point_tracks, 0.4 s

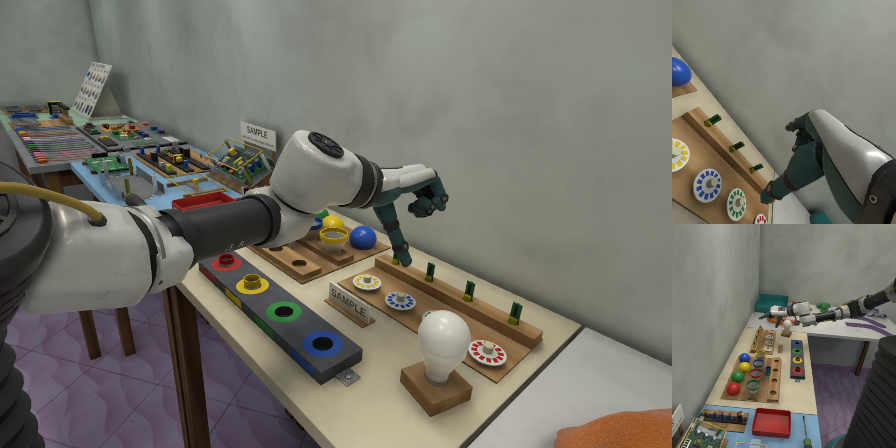R 129 7 593, 56 72 42, 55 -70 46, 70, tips 15 -12 123, 16 101 125, 6 44 74, -10 40 66, -22 39 59. Base. Camera 372, 4 -92 -39
0: (381.3, 164.1, 0.543)
1: (409.0, 250.0, 0.572)
2: (436.3, 206.9, 0.614)
3: (0.015, -0.012, 0.123)
4: (0.016, 0.101, 0.125)
5: (0.006, 0.044, 0.074)
6: (-0.010, 0.040, 0.066)
7: (-0.022, 0.039, 0.059)
base: (0.000, 0.000, 0.000)

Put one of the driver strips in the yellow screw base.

0: (383.8, 167.4, 0.541)
1: (410.0, 255.0, 0.566)
2: (438.9, 212.8, 0.609)
3: (0.016, -0.012, 0.123)
4: (0.016, 0.105, 0.123)
7: (-0.021, 0.039, 0.059)
